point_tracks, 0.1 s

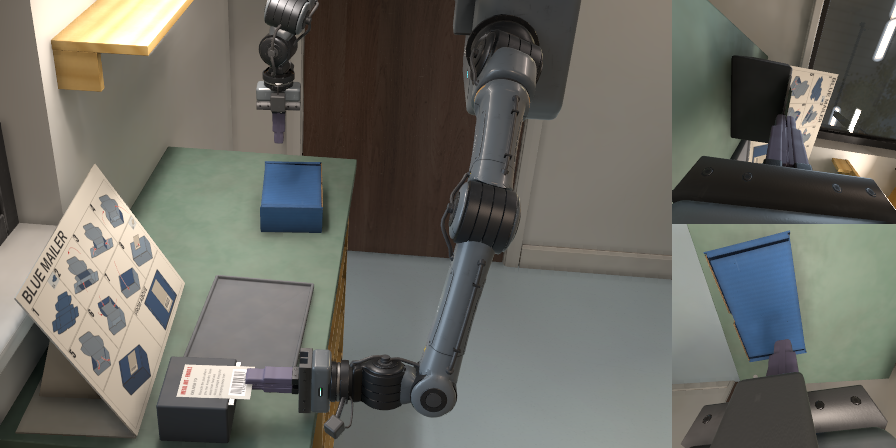R -128 -197 1921, -3 86 51, -100 -2 -2, 0. L -131 247 1362, -100 -3 -1, 3 -86 -52, 0. Base. Camera 993, 3 -86 -51
0: (277.7, 85.0, 1.860)
1: (282.5, 135.3, 1.921)
2: (273.6, 135.1, 1.921)
10: (327.8, 380.5, 1.362)
11: (252.4, 373.1, 1.356)
12: (252.7, 382.8, 1.367)
base: (0.000, 0.000, 0.000)

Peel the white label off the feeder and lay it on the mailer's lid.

0: (277.7, 85.1, 1.860)
1: (282.6, 135.3, 1.922)
2: (273.5, 135.1, 1.921)
10: (328.8, 377.6, 1.359)
11: (253.3, 370.3, 1.353)
12: (253.5, 379.9, 1.364)
